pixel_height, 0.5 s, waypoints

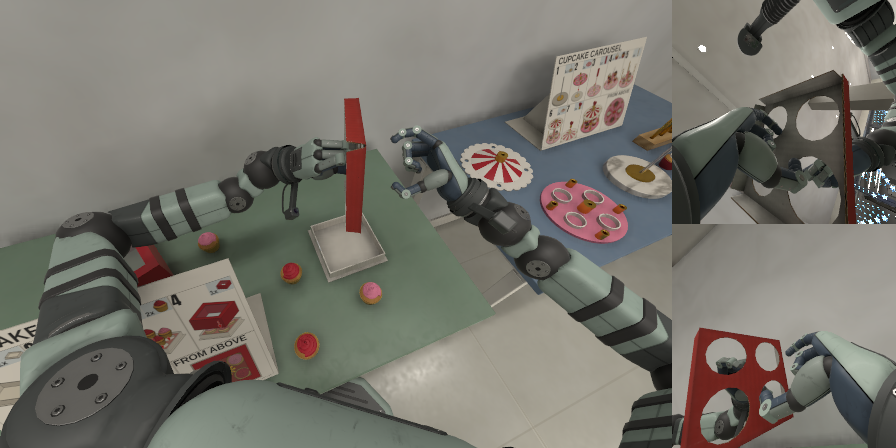R 89 281 311, -100 0 -1, -1 -57 82, 40, tips 13 4 97, 12 75 98, 5 37 63, -9 33 55. L 40 280 304, 100 0 1, -1 82 57, 26, tips 13 -13 91, 14 -66 90, 5 -37 56, -9 -35 50. Base. Head 14 55. Camera 657, 0 82 57, 100 0 0

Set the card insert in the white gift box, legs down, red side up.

R355167375500500497501t499500500i500500500m500500500r500500500 L361164377500500500485t501496499i500504499m500500500r500500500 B500500500 E500499
